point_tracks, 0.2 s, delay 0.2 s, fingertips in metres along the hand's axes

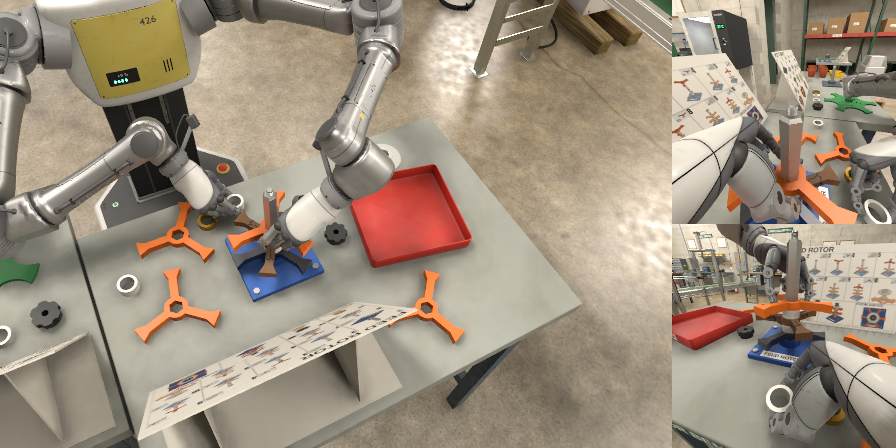R -228 -46 1194, 43 28 86, 46 75 -47, 22, tips 14 23 134, 18 73 135, 7 48 68, -11 47 60. L -119 7 1039, -51 21 84, 54 -68 50, 38, tips 13 -14 134, 16 -88 135, 6 -47 80, -11 -44 71. Base. Camera 997, 6 -56 -83
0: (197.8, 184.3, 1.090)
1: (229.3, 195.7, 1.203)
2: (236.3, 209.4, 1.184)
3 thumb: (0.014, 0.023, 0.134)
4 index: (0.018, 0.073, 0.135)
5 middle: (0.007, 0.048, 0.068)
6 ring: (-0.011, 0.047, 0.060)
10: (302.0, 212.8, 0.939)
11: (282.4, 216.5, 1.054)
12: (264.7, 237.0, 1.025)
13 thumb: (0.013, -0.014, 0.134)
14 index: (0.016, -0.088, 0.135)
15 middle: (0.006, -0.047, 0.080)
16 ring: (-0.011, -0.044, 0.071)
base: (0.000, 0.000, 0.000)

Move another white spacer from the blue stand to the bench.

0: (197.6, 184.2, 1.089)
1: (230.3, 197.8, 1.199)
2: (235.0, 207.0, 1.186)
3 thumb: (0.014, 0.024, 0.134)
4 index: (0.018, 0.072, 0.135)
6 ring: (-0.011, 0.046, 0.060)
10: (301.6, 213.3, 0.940)
11: (281.5, 217.5, 1.053)
12: (264.9, 236.7, 1.027)
13 thumb: (0.013, -0.015, 0.134)
14 index: (0.016, -0.083, 0.135)
